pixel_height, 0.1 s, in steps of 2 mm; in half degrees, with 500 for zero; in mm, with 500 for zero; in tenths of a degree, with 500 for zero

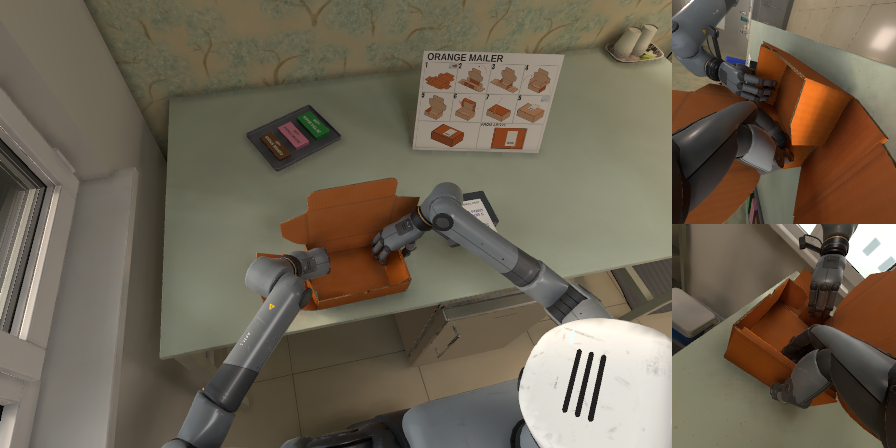R 168 901 489, 0 100 -1, -97 0 -23, 32, tips 17 24 123, 26 73 125, 6 73 125, -15 72 120. L -48 885 458, -13 82 56, -97 0 -23, 0, tips 17 -38 123, 24 -52 125, 6 -52 124, -13 -51 121. Base. Camera 1938, 1 84 55, 100 -2 0

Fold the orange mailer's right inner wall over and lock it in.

R394255519500500500493t500503499i500495499m500496499r500500500 L310263524499500500500t505468483i498521490m500508496r500506498 B500500500
